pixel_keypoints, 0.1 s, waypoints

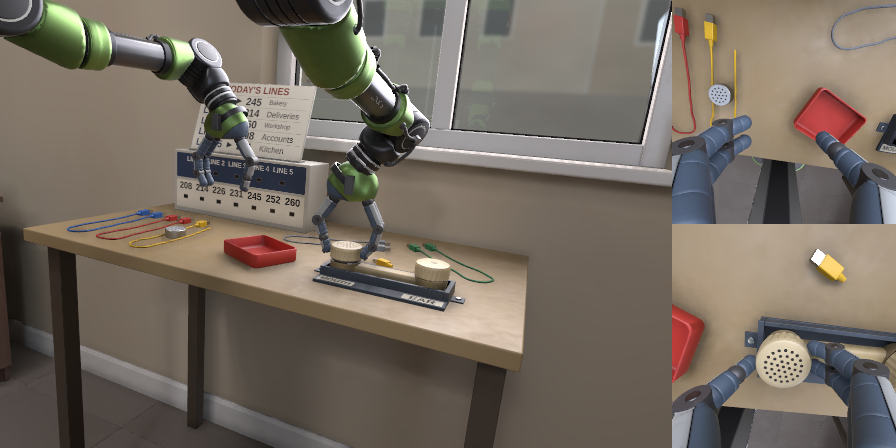R 20 42 802, -8 97 21, 98 12 -18, 53, tips 0 -37 145, 12 33 147, -12 33 147. L -225 -86 902, -8 97 22, 94 15 -30, 70, tips 0 44 145, 12 -43 146, -12 -43 146. Base. Camera 1066, 8 -97 -21

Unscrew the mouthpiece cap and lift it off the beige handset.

R515434499497535473522531526t500530492i500481495m500479495 L391345501407439501371431500t500500500i500500500m500501501 B500500500
